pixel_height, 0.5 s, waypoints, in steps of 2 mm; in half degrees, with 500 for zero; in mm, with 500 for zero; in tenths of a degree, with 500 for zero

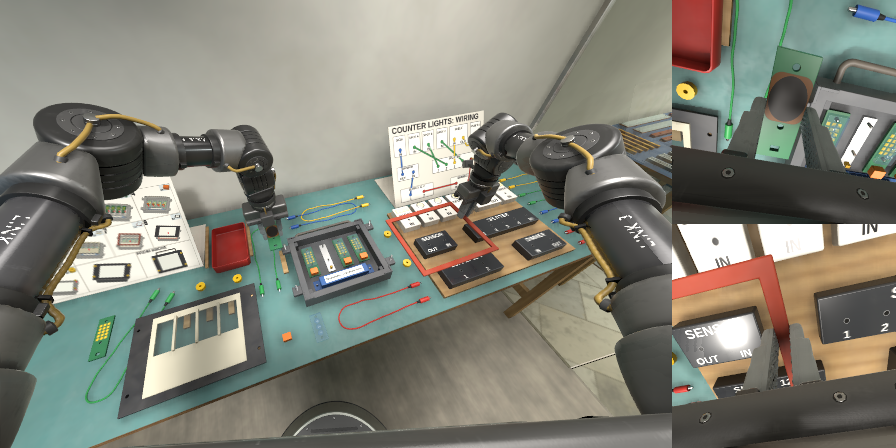R 413 558 557, 0 100 0, 94 0 35, 13. L -190 557 472, 0 100 0, 94 0 34, 35. Base. Camera 1533, 0 74 67, 100 0 0

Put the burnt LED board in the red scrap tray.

R463212487500500500487 L228229484500501501492 B500500500
